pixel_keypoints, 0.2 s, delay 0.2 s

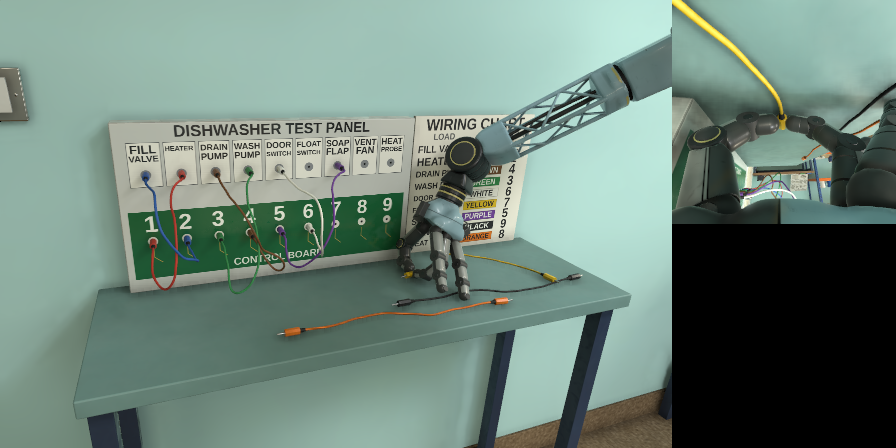R 167 110 1016, -44 90 1, 48 24 -84, 7, tips 0 -18 157, 30 125 156, 0 12 160, -30 120 161. Camera 450, 3 -94 -34

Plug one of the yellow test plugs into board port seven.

R599502500572573497578578502t500515492i500492506m500475482r500490507
